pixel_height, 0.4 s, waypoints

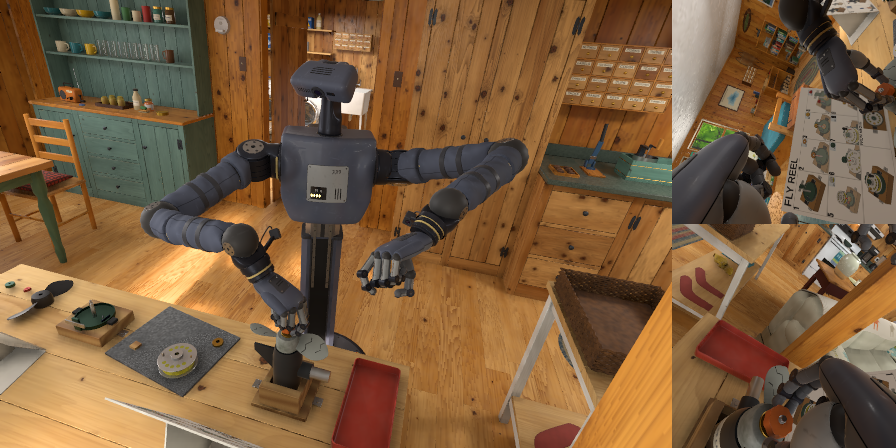R -68 580 617, 0 100 0, 91 0 -41, 30, tips 15 22 125, 24 66 126, 6 66 126, -10 40 66, -21 39 59. L 121 428 539, -9 85 -52, 93 26 26, 25, tips 16 -19 106, 16 -74 107, 7 -43 74, -10 -40 66, -22 -39 60. Base. Camera 806, 3 46 89, 100 -7 0

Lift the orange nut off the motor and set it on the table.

R287324226500500500482t500509499i499494499m500494498r500500499l500500500 L384298377499500500501t501500500i500500500m500500500r500501500l501501500 B500500500
